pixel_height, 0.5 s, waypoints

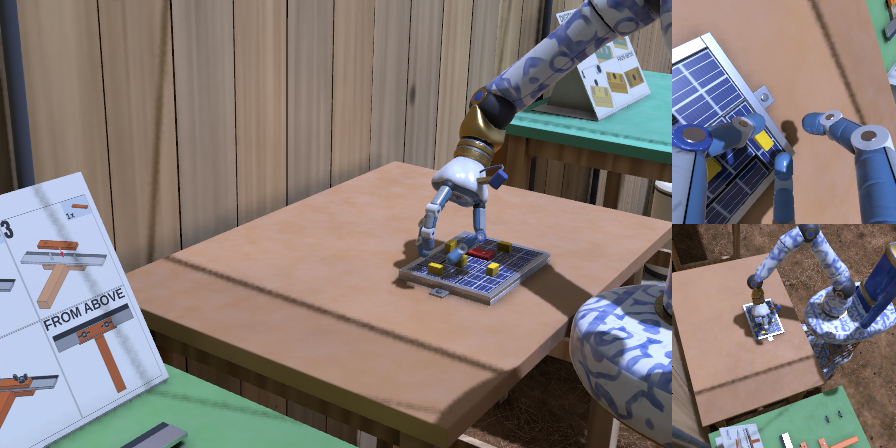R 164 533 1301, -37 76 -53, -93 -31 20, 38, tips 0 -27 146, 23 13 147, -24 14 146. Camera 592, 1 36 93, 100 -2 0

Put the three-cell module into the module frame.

R454221109501528500546t500477500i520511500m481512500
